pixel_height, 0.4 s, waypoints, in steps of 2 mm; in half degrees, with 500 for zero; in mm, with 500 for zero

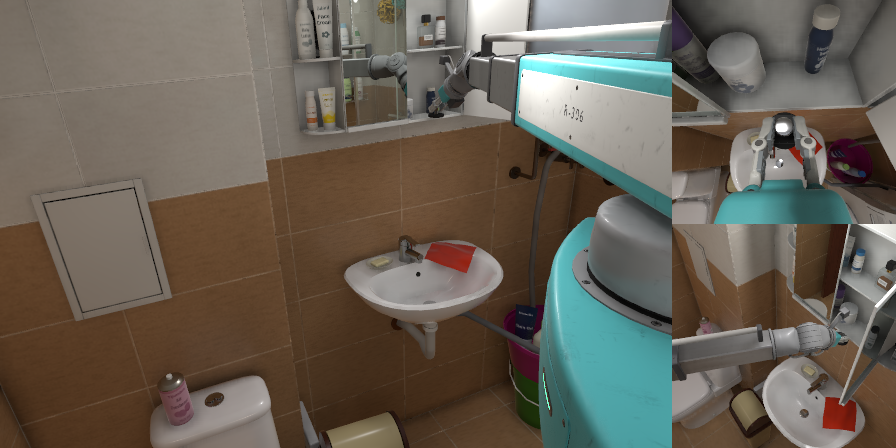R 282 189 1287, -30 58 76, 93 0 36, 19. Camera 1531, -3 38 92, 100 8 0

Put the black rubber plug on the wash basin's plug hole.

R436122656479500492482
